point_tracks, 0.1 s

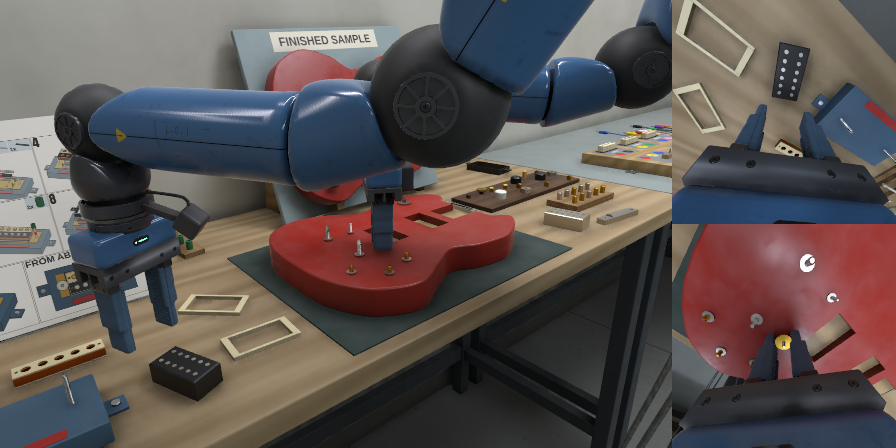R 71 22 732, 5 94 35, -1 -35 94, 21. L -214 114 532, 5 94 35, -50 32 -80, 48. Base. Camera 340, -5 -94 -35
0: (379.7, 160.5, 0.691)
1: (382.3, 242.3, 0.713)
2: (379.5, 232.2, 0.752)
10: (121.6, 224.5, 0.490)
11: (117.4, 340.8, 0.504)
12: (167.6, 310.6, 0.559)
base: (0.000, 0.000, 0.000)

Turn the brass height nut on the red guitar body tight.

0: (380.2, 160.6, 0.691)
1: (383.4, 244.2, 0.707)
2: (379.6, 230.6, 0.759)
10: (121.9, 224.2, 0.490)
11: (117.7, 340.5, 0.504)
12: (167.8, 310.4, 0.559)
